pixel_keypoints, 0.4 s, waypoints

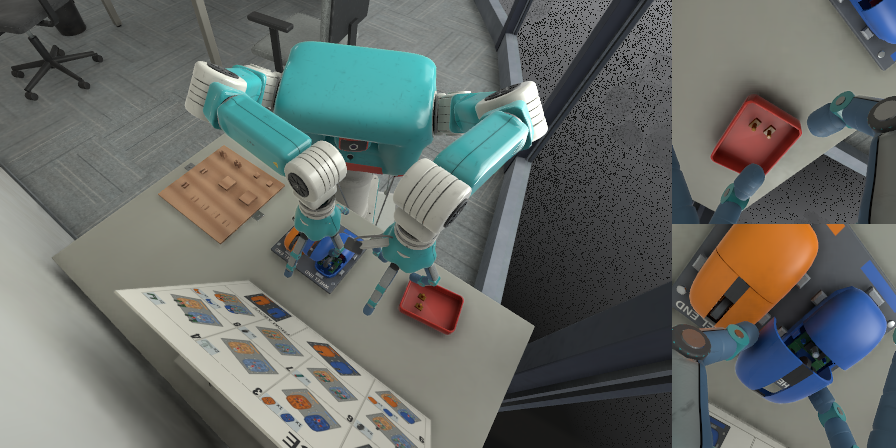R -35 36 660, -2 53 85, 79 53 -31, 51, tips 0 -31 123, 89 0 114, 0 34 123, -89 0 114. L 109 79 574, -2 53 85, -79 -52 31, 43, tips 0 28 111, 96 0 108, 0 -28 111, -94 0 111. Base. Camera 644, 2 -53 -84

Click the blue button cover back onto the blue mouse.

R493489484482527483505551489t500504499i500500500m500496499r500500500 L595520469559554477594588473t500500500i500500501m500500500r497500497 B499500500
